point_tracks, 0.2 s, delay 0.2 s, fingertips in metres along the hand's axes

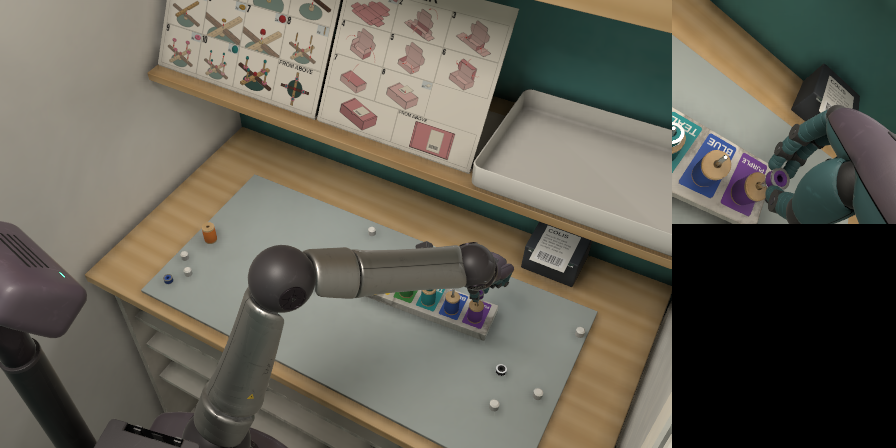R 285 135 1454, 5 69 72, 50 -65 58, 13, tips 15 33 123, 24 60 125, 6 61 125, -10 43 56, -22 42 51. Base. Camera 1277, -4 -69 -72
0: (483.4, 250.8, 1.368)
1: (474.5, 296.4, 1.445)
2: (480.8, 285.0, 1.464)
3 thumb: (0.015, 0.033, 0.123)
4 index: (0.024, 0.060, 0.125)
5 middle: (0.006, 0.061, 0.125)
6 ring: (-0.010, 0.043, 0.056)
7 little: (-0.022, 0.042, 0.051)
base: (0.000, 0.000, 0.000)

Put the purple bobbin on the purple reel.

0: (479.4, 258.6, 1.383)
1: (474.1, 300.6, 1.464)
2: (477.9, 293.5, 1.476)
3 thumb: (0.016, 0.044, 0.120)
4 index: (0.023, 0.055, 0.123)
5 middle: (0.006, 0.055, 0.123)
7 little: (-0.021, 0.041, 0.051)
